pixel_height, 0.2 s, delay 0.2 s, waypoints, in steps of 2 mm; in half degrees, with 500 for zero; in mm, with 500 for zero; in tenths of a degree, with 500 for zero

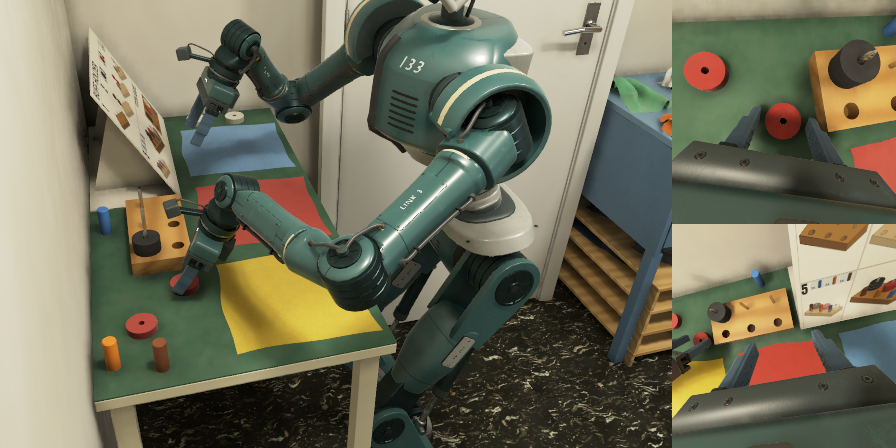R -265 618 1254, -47 87 -15, -30 0 95, 75. L -246 772 977, -50 87 4, 5 -1 100, 63. Base. Camera 1583, 2 55 83, 100 -4 0

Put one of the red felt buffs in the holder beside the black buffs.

R193129483500501500500 L184277401500499500500 B500500500
